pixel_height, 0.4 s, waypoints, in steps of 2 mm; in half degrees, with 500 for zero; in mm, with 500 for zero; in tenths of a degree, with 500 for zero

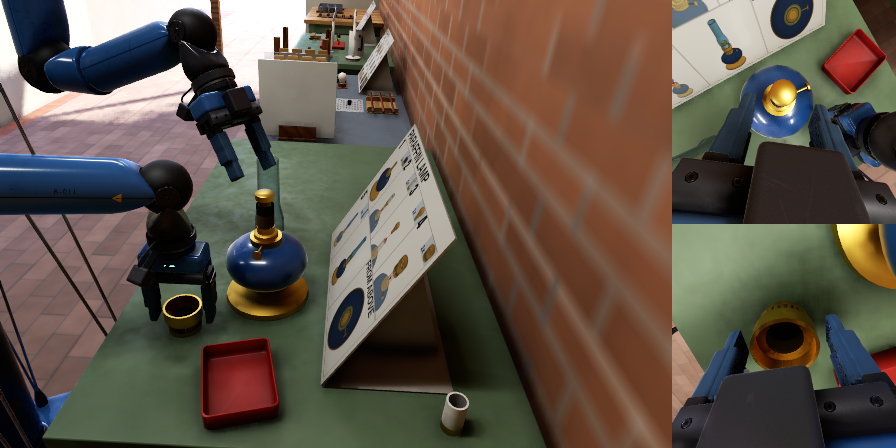R -225 517 590, 0 100 0, 100 0 -1, 78. L -122 306 699, 43 82 -38, -66 0 -75, 55. Base. Camera 1350, 2 50 86, 100 -4 0

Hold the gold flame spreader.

R182310416 L262192503 B500500500
